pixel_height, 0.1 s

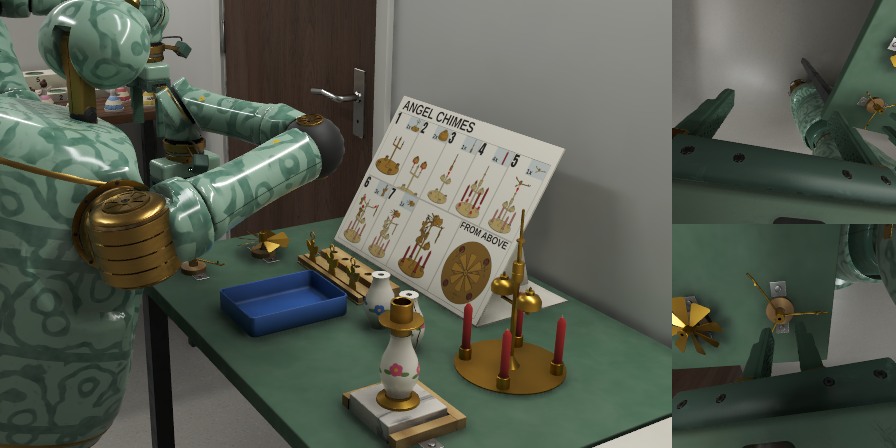R -246 551 1475, 0 100 0, -78 0 -63, 26. L -350 434 1714, 0 100 0, 54 0 -84, 110. Base. Camera 636, 0 35 94, 100 -1 0

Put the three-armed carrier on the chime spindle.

R188227081500500500500 L149123202 B500500500
